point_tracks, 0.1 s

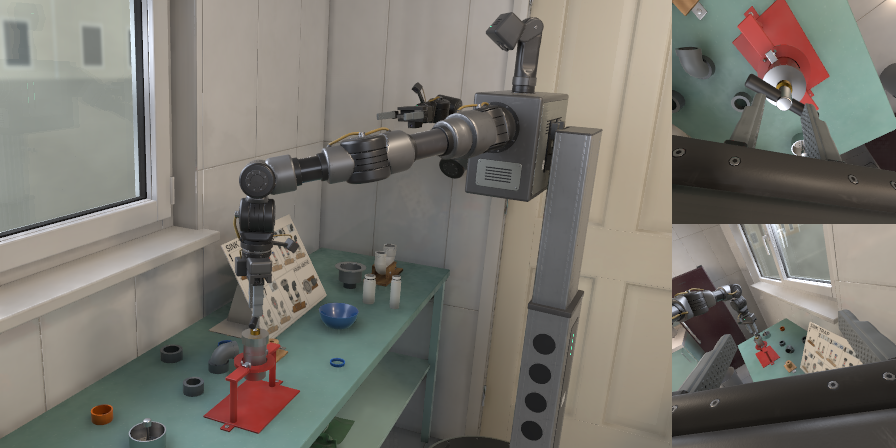R 180 -337 1992, -77 19 -61, -64 -13 76, 110. L -177 182 1400, -5 97 25, 29 25 -92, 40. Camera 779, 5 -97 -25
0: (418.9, 112.2, 2.066)
1: (407.5, 115.7, 1.943)
2: (378.3, 115.4, 2.042)
10: (255.6, 253.6, 1.371)
11: (257.0, 310.8, 1.373)
12: (252.2, 300.7, 1.428)

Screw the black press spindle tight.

0: (418.8, 112.2, 2.066)
1: (407.5, 115.7, 1.943)
2: (378.2, 115.4, 2.042)
10: (255.8, 254.1, 1.370)
11: (263.7, 310.2, 1.380)
12: (246.4, 302.3, 1.419)
